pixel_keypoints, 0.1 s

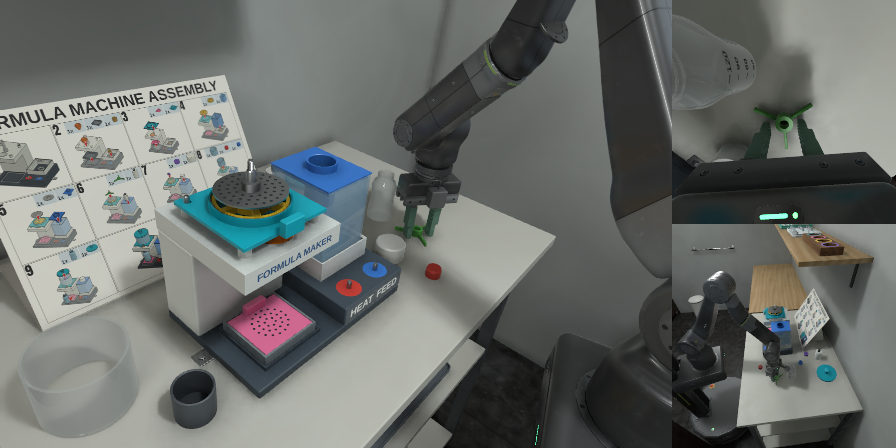R 168 13 938, -9 84 54, 96 -7 28, 38. Base. Camera 516, 9 -84 -54

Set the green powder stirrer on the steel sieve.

R593429499573509504589507496 B500500500
